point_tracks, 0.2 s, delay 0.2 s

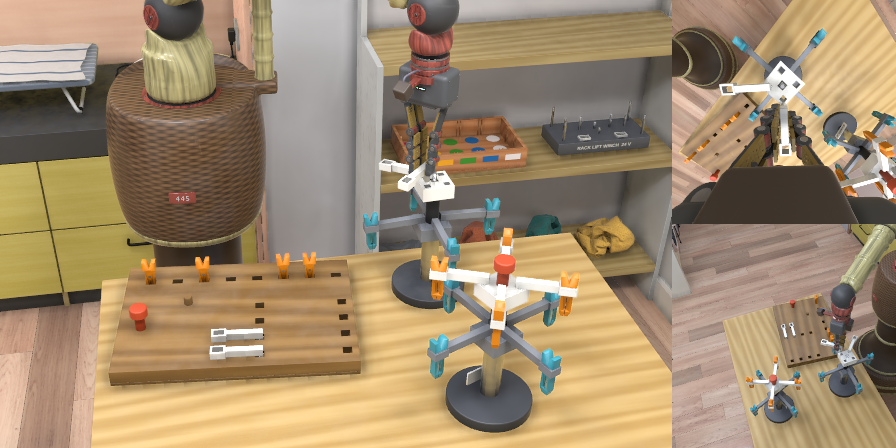R 154 -107 1584, 0 84 54, 83 30 -47, 11. Camera 1059, 0 -84 -54
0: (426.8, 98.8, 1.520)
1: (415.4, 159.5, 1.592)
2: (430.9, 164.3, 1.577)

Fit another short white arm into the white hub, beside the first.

0: (427.2, 102.3, 1.523)
1: (417.0, 163.1, 1.594)
2: (430.7, 167.2, 1.581)
